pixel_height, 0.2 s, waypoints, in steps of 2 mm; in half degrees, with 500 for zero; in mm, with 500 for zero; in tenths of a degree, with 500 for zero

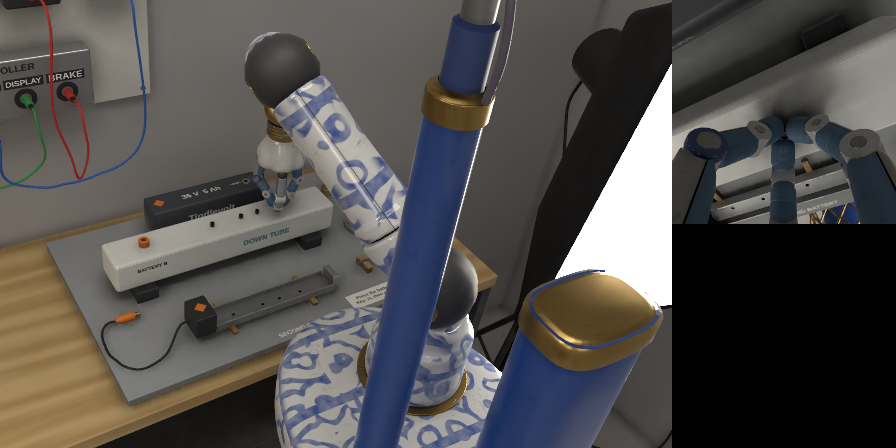R -14 859 1168, 0 100 0, 93 1 -38, 4, tips 0 -9 146, 8 6 146, -9 5 146. Base. Camera 1797, 7 61 79, 99 -11 0

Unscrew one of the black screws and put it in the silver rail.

R276200469500444500496t500504498i495496497m507497497 B500500500
